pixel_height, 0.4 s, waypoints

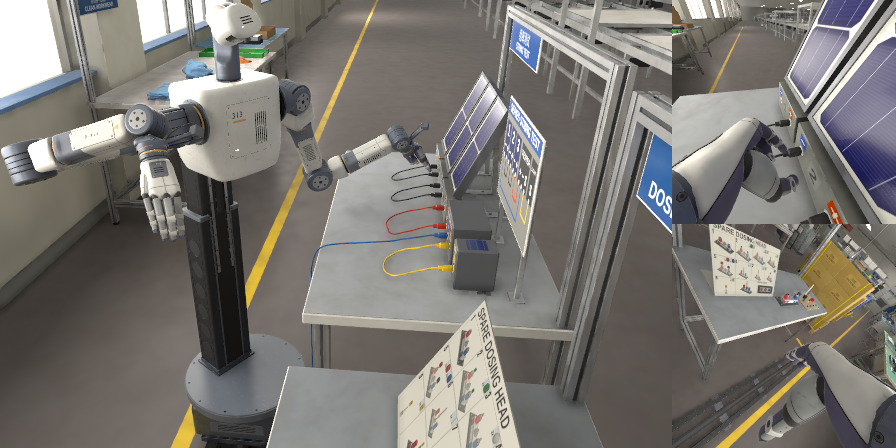R -351 537 1066, 0 100 0, 40 0 -92, 96, tips 15 -12 123, 21 106 124, 4 106 125, -13 107 122, -28 104 102. L 361 766 2012, 61 79 -2, -4 0 -100, 22, tips 14 -21 124, 15 -73 126, 6 -43 72, -10 -41 63, -21 -39 58. Base. Camera 863, 0 45 89, 100 0 0

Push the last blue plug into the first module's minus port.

R173222325500500501500 L426172107500500499499t500500500i500500500m500500502r500501502l500500501 B500500500
